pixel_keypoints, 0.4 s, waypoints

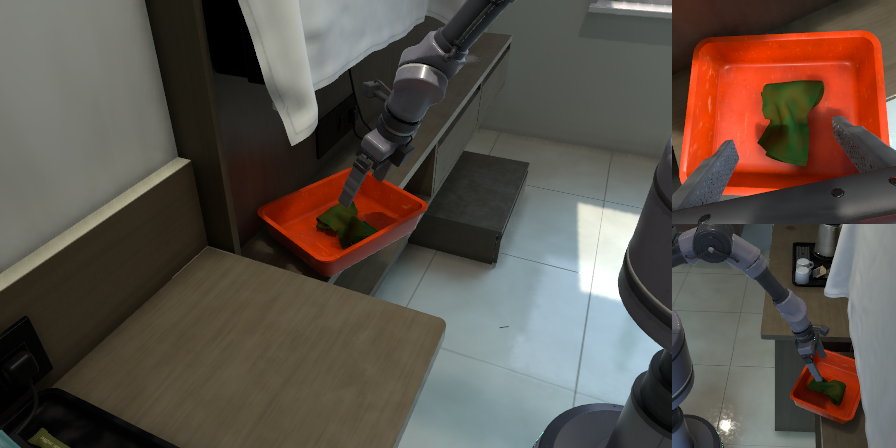R 52 -72 1028, -32 61 73, 60 -47 65, 103. Camera 658, -2 -82 -57

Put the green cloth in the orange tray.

R560346466514440465553398472
